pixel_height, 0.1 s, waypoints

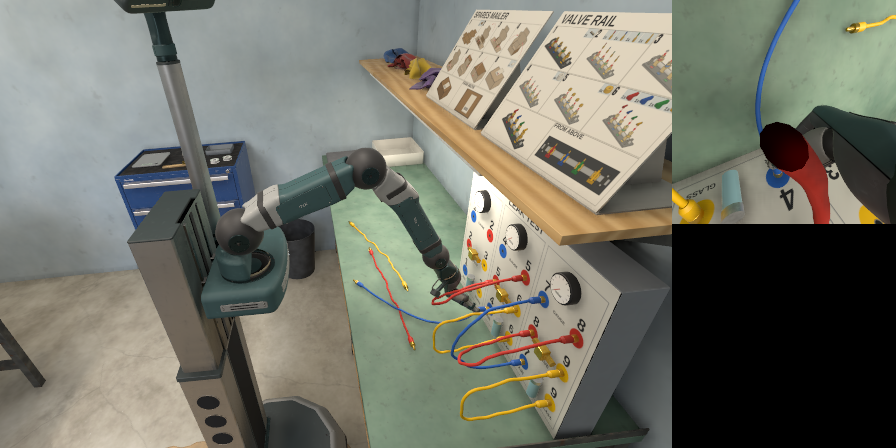R 379 831 830, 74 53 -42, -11 70 71, 0, tips 17 35 126, 17 51 126, 6 45 63. Base. Camera 909, -3 52 86, 100 6 0

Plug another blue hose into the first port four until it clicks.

R477306081500499498501t501529488i505475488m500500501 B501500500
